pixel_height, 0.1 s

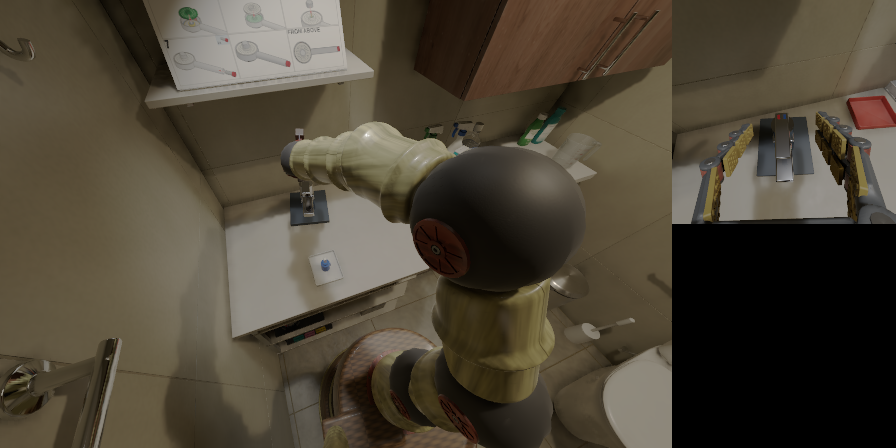R -110 500 634, -9 67 74, 99 0 12, 85. Base. Camera 805, 0 79 61, 100 0 0

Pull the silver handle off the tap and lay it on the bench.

R304172287
